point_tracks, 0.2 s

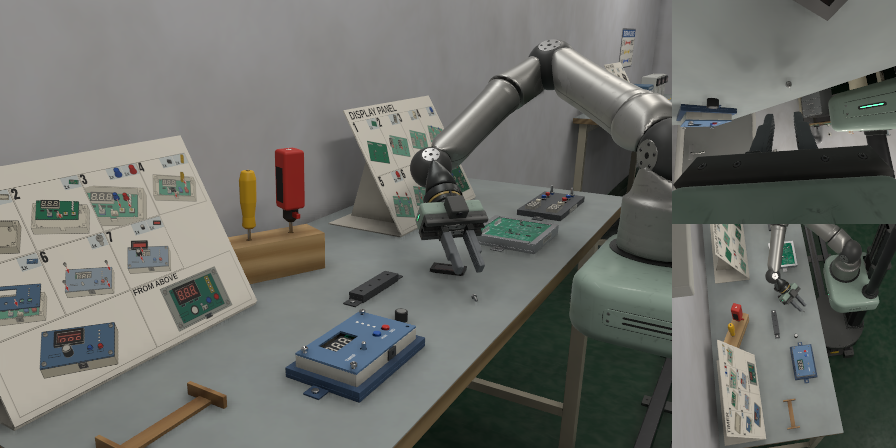R 217 66 1059, 18 76 -62, 98 -7 21, 26. Base. Camera 422, 0 -96 -28
0: (446.0, 208.5, 1.133)
1: (454.1, 264.4, 1.054)
2: (480.2, 262.2, 1.063)
base: (0.000, 0.000, 0.000)

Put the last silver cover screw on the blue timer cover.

0: (449.8, 207.0, 1.144)
1: (457.3, 263.0, 1.066)
2: (483.2, 260.9, 1.076)
